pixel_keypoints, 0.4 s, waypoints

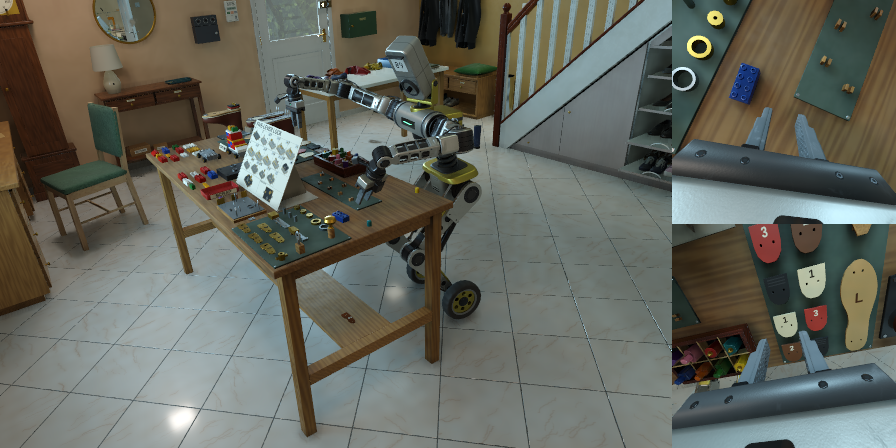R -189 -485 2393, 9 89 45, -54 -33 77, 42. L 100 -93 1810, -28 64 71, 71 -36 60, 34. Base. Camera 1609, -8 -89 -45

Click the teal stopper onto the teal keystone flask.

R458314500 L543446458535476460526484458 B500500500
